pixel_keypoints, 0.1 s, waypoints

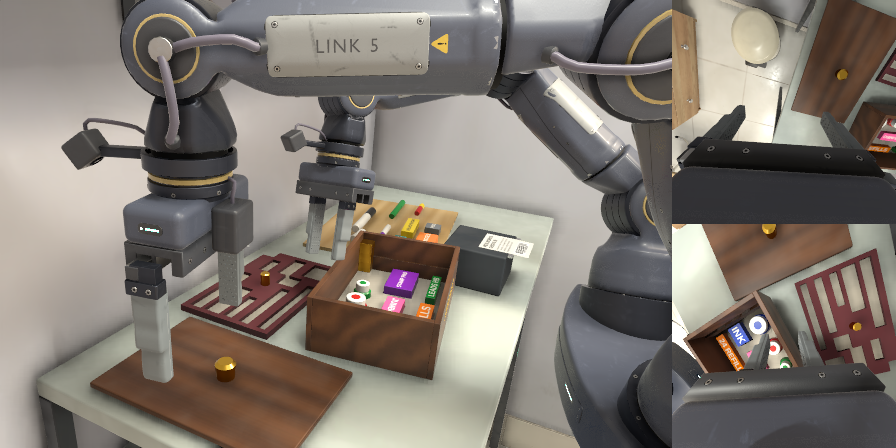R -15 36 748, -14 99 7, -74 -16 65, 40. L -117 85 437, -5 93 35, 26 -33 91, 110. Base. Camera 416, 5 -93 -35

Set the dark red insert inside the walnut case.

R479406517482532526458518531 L356445500 B500500500
